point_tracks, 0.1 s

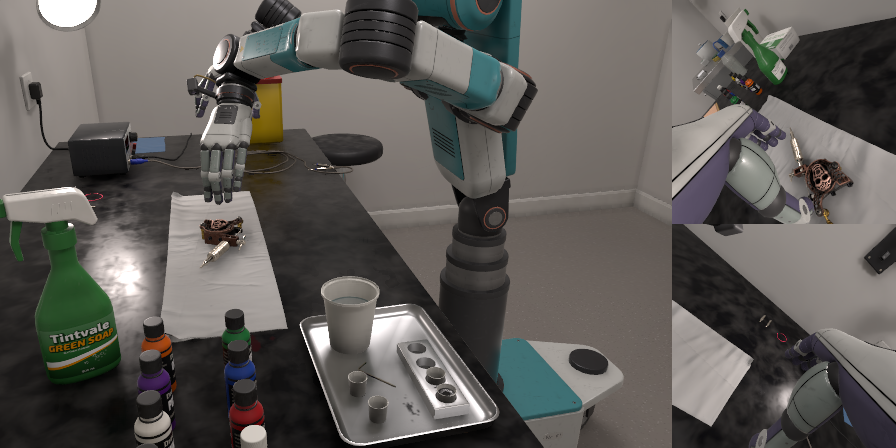R -224 -230 1228, -5 93 37, -97 4 -22, 93, tips 15 -10 122, 21 104 119, 3 105 123, -13 105 119, -29 101 99. L -194 -64 1001, -1 92 38, 13 -38 92, 78, tips 15 -1 122, 21 -94 122, 4 -94 123, -13 -96 120, -28 -94 102. Camera 430, 0 -92 -39
0: (225.3, 51.3, 1.183)
1: (254.2, 111.4, 1.241)
2: (198.7, 111.4, 1.216)
3: (0.015, -0.010, 0.122)
4: (0.021, 0.104, 0.119)
5: (0.003, 0.105, 0.123)
6: (-0.013, 0.105, 0.119)
7: (-0.029, 0.101, 0.099)
10: (214.5, 114.2, 0.955)
11: (228.3, 176.2, 1.045)
12: (210.3, 194.9, 0.956)
13: (0.015, -0.001, 0.122)
14: (0.021, -0.094, 0.122)
15: (0.004, -0.094, 0.123)
16: (-0.013, -0.096, 0.120)
17: (-0.028, -0.094, 0.102)

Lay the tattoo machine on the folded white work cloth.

0: (225.4, 51.4, 1.183)
1: (254.1, 111.5, 1.241)
2: (198.8, 111.5, 1.216)
5: (0.004, 0.106, 0.123)
6: (-0.013, 0.106, 0.119)
7: (-0.029, 0.101, 0.098)
10: (230.3, 94.7, 0.930)
11: (244.3, 158.7, 1.028)
12: (224.7, 179.1, 0.924)
13: (0.015, 0.010, 0.122)
14: (0.021, -0.104, 0.119)
15: (0.004, -0.105, 0.123)
16: (-0.013, -0.106, 0.120)
17: (-0.029, -0.102, 0.098)
